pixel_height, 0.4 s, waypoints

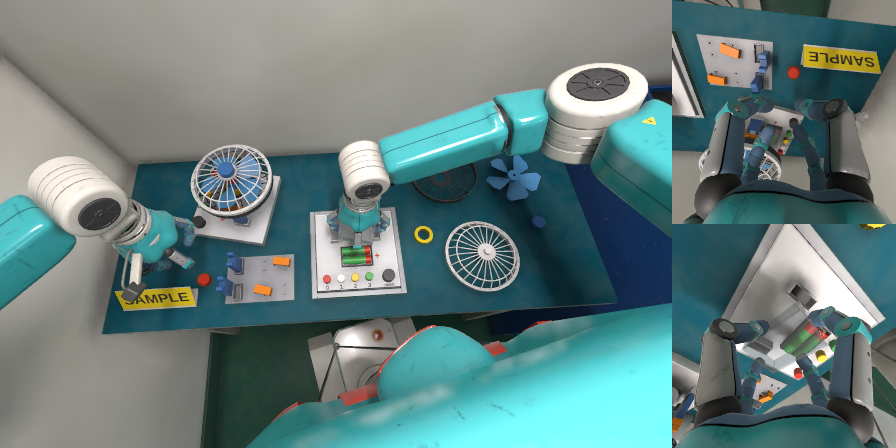R 34 615 239, 0 100 -4, -6 -4 -100, 46, tips 0 -29 121, 42 0 123, 0 30 121, -42 0 123. L -288 513 157, 0 100 0, -60 0 -80, 35, tips 0 25 123, 24 0 124, 0 -24 123, -24 0 124. Base. Camera 694, -2 93 38, 100 2 0

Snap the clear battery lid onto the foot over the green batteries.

R356248071499469501485t500524489i451502475m500464478r549502475 L176251181500500500501t500500501i500500500m500500500r500500500 B500500500
